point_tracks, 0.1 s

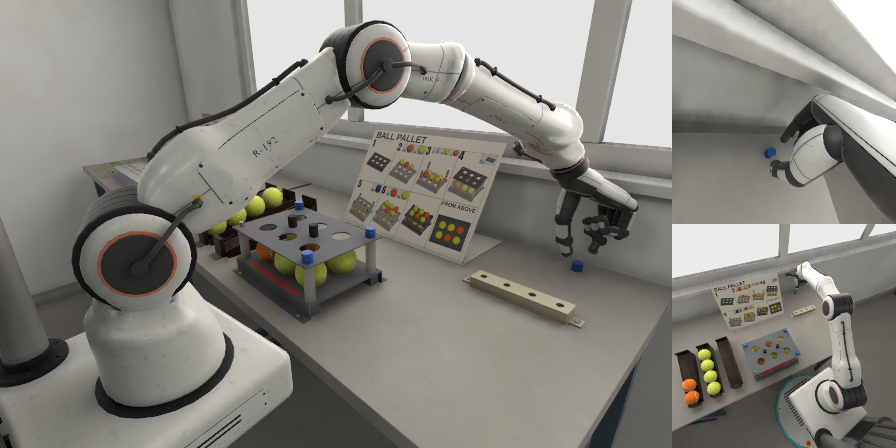R 533 49 834, 4 93 37, 99 -8 10, 22, tips 21 36 176, 21 97 178, 9 62 105, -14 57 94, -30 56 85. Base. Camera 436, -4 -93 -37
0: (591.7, 192.7, 0.790)
1: (571.2, 246.5, 0.832)
2: (589.3, 244.7, 0.836)
3: (0.021, 0.036, 0.176)
4: (0.021, 0.097, 0.178)
5: (0.009, 0.062, 0.105)
6: (-0.014, 0.057, 0.094)
7: (-0.030, 0.056, 0.085)
base: (0.000, 0.000, 0.000)

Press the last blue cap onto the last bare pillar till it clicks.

0: (591.4, 195.0, 0.797)
1: (571.5, 248.2, 0.840)
2: (589.7, 246.4, 0.843)
3: (0.021, 0.036, 0.177)
5: (0.009, 0.062, 0.104)
6: (-0.014, 0.057, 0.093)
